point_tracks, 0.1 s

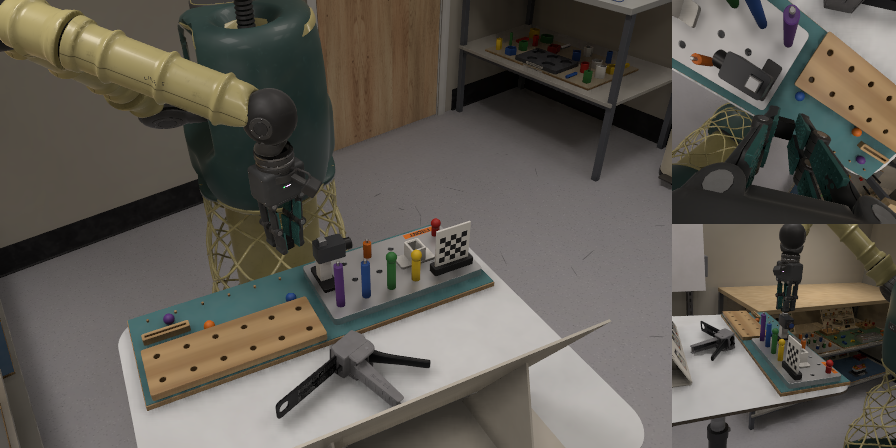R -91 21 1094, 5 81 59, -77 41 -49, 22. Camera 785, -6 -81 -59
0: (276.2, 176.8, 1.024)
1: (293.3, 229.7, 1.105)
2: (273.8, 239.7, 1.084)

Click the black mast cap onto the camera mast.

0: (293.9, 162.8, 1.006)
1: (307.6, 219.6, 1.083)
2: (292.9, 225.4, 1.071)
